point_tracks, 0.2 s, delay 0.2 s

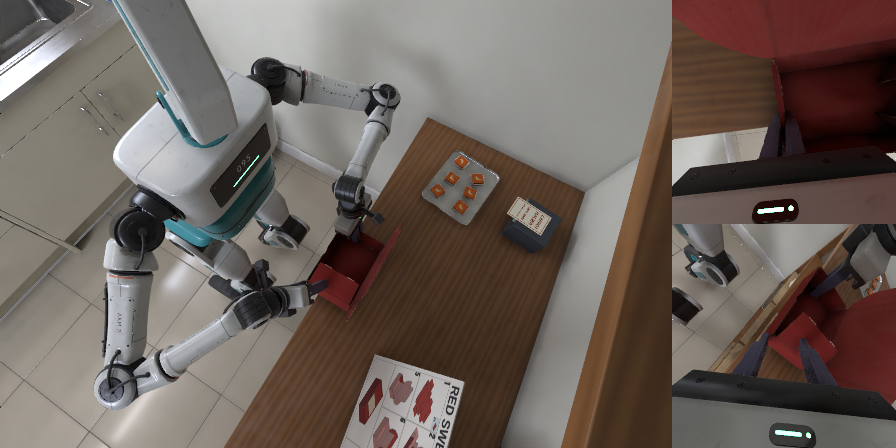R -61 166 941, 42 -4 90, 89 -14 -43, 57. L 67 40 1061, 13 48 87, -51 79 -36, 6. Base. Camera 1785, 4 -39 -92
0: (288.6, 293.7, 0.833)
1: (300.6, 284.6, 0.957)
2: (324.9, 282.8, 0.925)
10: (353.2, 216.8, 0.957)
11: (354.6, 239.6, 1.056)
12: (358.7, 232.7, 1.066)
base: (0.000, 0.000, 0.000)

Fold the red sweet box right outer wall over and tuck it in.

0: (304.9, 275.6, 0.841)
1: (302.0, 284.4, 0.958)
2: (328.5, 278.6, 0.951)
10: (353.1, 217.3, 0.957)
11: (354.4, 240.1, 1.056)
12: (358.6, 233.1, 1.066)
